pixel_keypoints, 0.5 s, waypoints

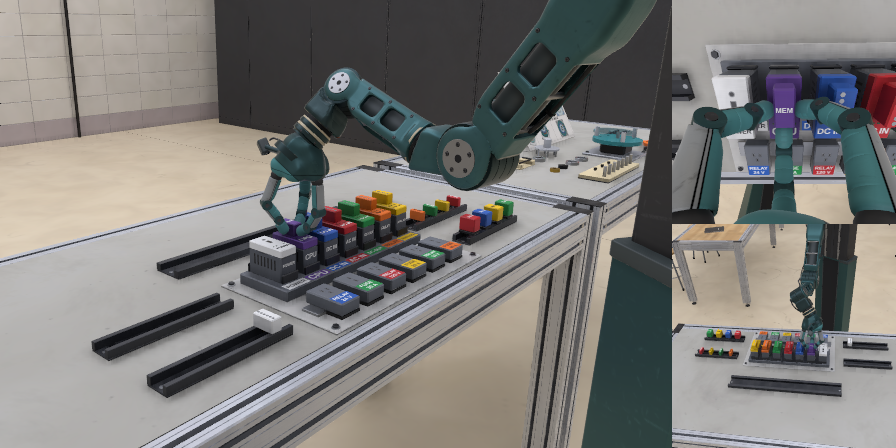R -69 4 1100, -10 93 37, 94 -3 33, 20, tips 0 -20 151, 18 10 151, -12 7 150. Base. Camera 1245, 2 -95 -31

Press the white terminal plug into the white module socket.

R464387493442489490476487497t500491501i507504501m487507503 B500500500
